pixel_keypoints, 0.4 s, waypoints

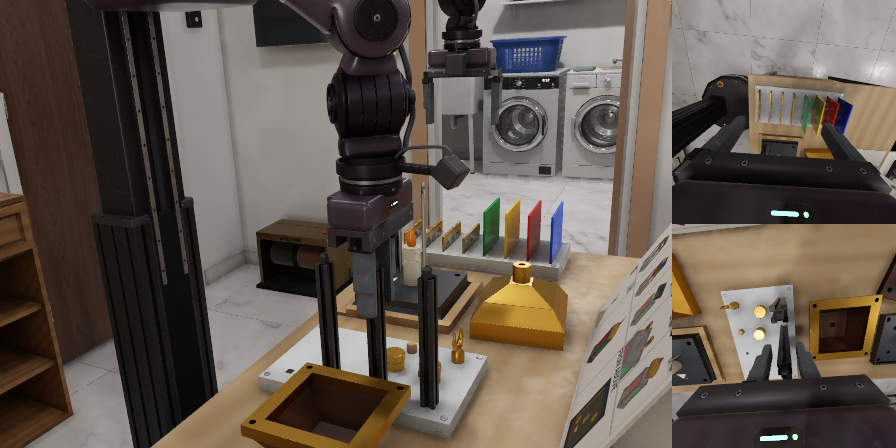R 43 79 643, 6 95 30, -48 29 -83, 34. L 230 -195 1093, 6 95 29, 88 9 -47, 110. Base. Camera 376, -6 -95 -29

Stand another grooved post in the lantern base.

R533460505549606504528636505 L624238500 B500500500
